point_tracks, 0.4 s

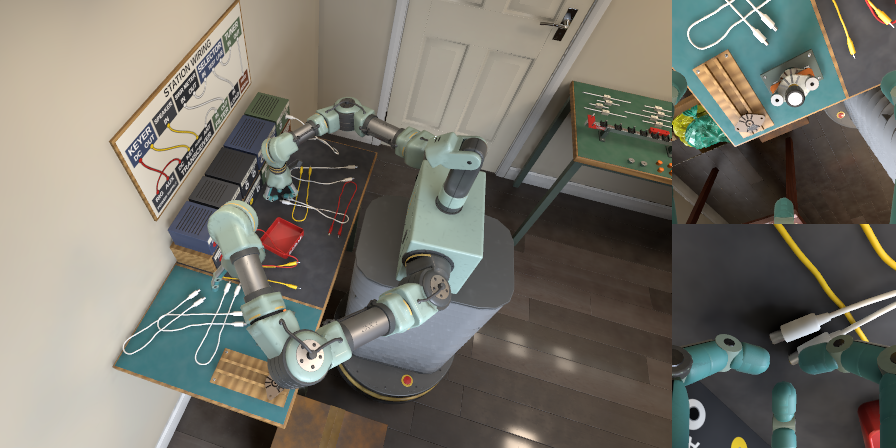R -204 -103 1464, -6 56 83, 20 82 -54, 24, tips 0 -20 132, 17 10 132, -17 10 133. L -208 132 961, -5 56 83, 23 -80 55, 142, tips 0 82 147, 71 -41 147, -71 -41 147. Base. Camera 1190, 5 -56 -83
0: (277.5, 173.2, 1.364)
1: (278.8, 190.2, 1.476)
2: (280.3, 199.5, 1.452)
3: (0.000, -0.020, 0.132)
4: (0.017, 0.010, 0.132)
5: (-0.017, 0.010, 0.133)
10: (241.3, 253.3, 0.861)
11: (259.9, 249.8, 1.006)
12: (236.1, 308.9, 0.916)
13: (0.000, 0.082, 0.147)
14: (0.071, -0.041, 0.147)
15: (-0.071, -0.041, 0.147)
base: (0.000, 0.000, 0.000)

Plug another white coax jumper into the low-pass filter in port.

0: (276.1, 178.5, 1.375)
1: (277.4, 195.1, 1.486)
2: (279.6, 204.2, 1.463)
3: (0.000, -0.021, 0.133)
10: (241.7, 253.4, 0.861)
11: (260.2, 249.8, 1.005)
12: (236.4, 308.9, 0.916)
